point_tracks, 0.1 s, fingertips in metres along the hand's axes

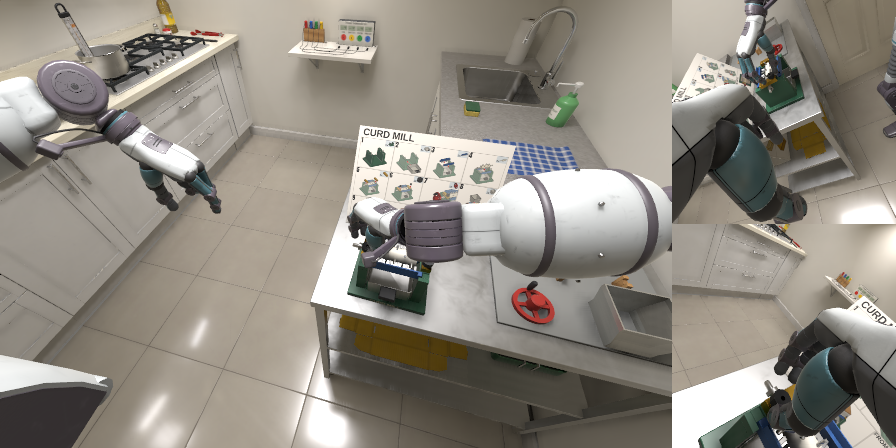R 68 40 640, -7 53 84, -35 -80 48, 39, tips 19 27 154, 34 86 155, 9 86 154. L -308 -41 589, 0 66 75, -100 -6 5, 50, tips 21 -9 153, 21 -106 155, 9 -54 92. Base. Camera 1546, 0 -66 -75
0: (373.4, 211.0, 0.539)
1: (369.1, 250.9, 0.626)
2: (359.0, 229.9, 0.654)
3 thumb: (0.019, 0.027, 0.154)
4 index: (0.034, 0.086, 0.155)
5 middle: (0.009, 0.086, 0.154)
10: (167.0, 157.8, 0.499)
11: (176.8, 203.3, 0.591)
12: (208.4, 205.1, 0.588)
13 thumb: (0.021, -0.009, 0.153)
14 index: (0.021, -0.106, 0.155)
15 middle: (0.009, -0.054, 0.092)
base: (0.000, 0.000, 0.000)

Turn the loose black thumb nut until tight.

0: (363.0, 206.6, 0.546)
1: (360.2, 246.5, 0.633)
2: (350.2, 226.3, 0.661)
3 thumb: (0.020, 0.027, 0.154)
4 index: (0.034, 0.086, 0.154)
10: (166.9, 157.5, 0.500)
11: (176.8, 203.0, 0.592)
12: (208.4, 204.7, 0.588)
15 middle: (0.009, -0.054, 0.093)
